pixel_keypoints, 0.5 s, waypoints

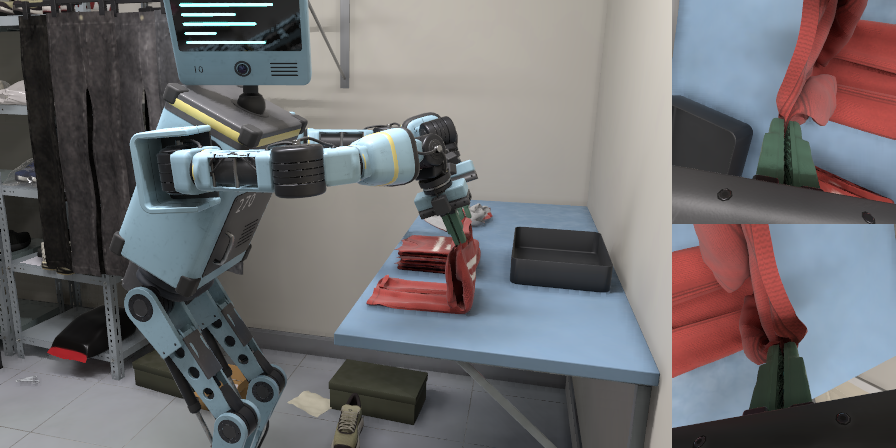R 270 30 1363, 41 87 26, 87 -29 -40, 3. L 311 -22 1495, 31 95 -3, -90 31 30, 3. Base. Camera 1361, 0 -97 -25

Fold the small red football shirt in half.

R615449493632523492639520494 L623416494636487493643485495 B471500500
